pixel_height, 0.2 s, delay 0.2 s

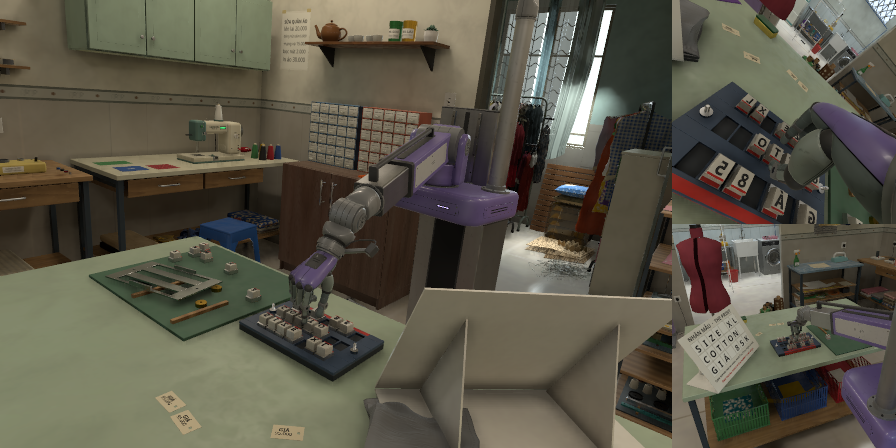R -14 460 903, 0 100 0, -65 0 -76, 13, tips 15 25 122, 15 70 123, 6 36 83, -8 31 77, -18 32 68. Base. Camera 518, 2 27 96, 100 -8 0

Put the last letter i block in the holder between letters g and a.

R302289101500511500501t500500500i500500500m500500503r500500500l500501502 B500500500
